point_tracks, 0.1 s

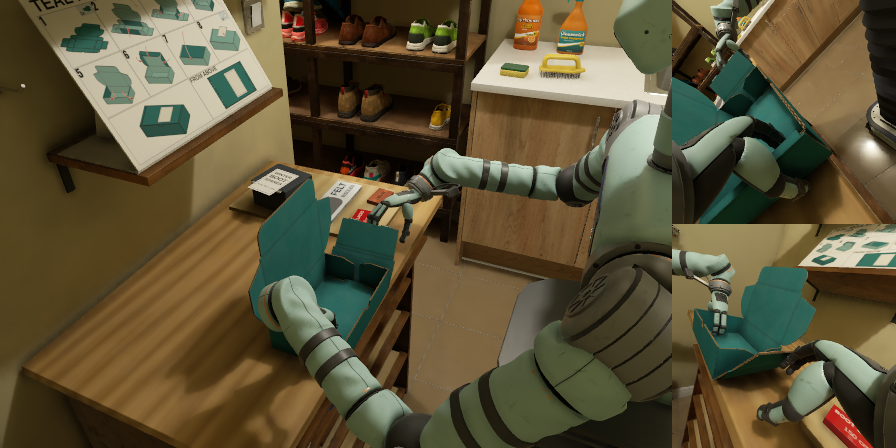R 118 24 1194, -23 97 5, -95 -21 -25, 54, tips 13 6 104, 18 73 105, 4 73 105. L -24 233 992, 1 87 50, -37 47 -80, 49, tips 12 -8 104, 17 -69 105, 4 -71 105. Base. Camera 767, -4 -83 -56
0: (400.5, 181.5, 1.188)
1: (403.0, 237.4, 1.203)
2: (372.2, 230.4, 1.185)
3: (0.013, 0.006, 0.104)
4: (0.018, 0.073, 0.105)
5: (0.004, 0.073, 0.105)
10: (320.1, 297.1, 0.931)
11: (314.3, 361.2, 0.964)
12: (329.1, 336.6, 1.019)
13: (0.012, -0.008, 0.104)
14: (0.017, -0.069, 0.105)
15: (0.004, -0.071, 0.105)
base: (0.000, 0.000, 0.000)

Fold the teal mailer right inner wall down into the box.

0: (396.3, 177.8, 1.143)
1: (395.2, 232.4, 1.187)
2: (369.1, 230.0, 1.144)
10: (320.9, 298.3, 0.935)
11: (314.6, 363.1, 0.965)
12: (329.9, 337.6, 1.023)
13: (0.013, -0.008, 0.105)
14: (0.018, -0.074, 0.105)
15: (0.004, -0.072, 0.105)
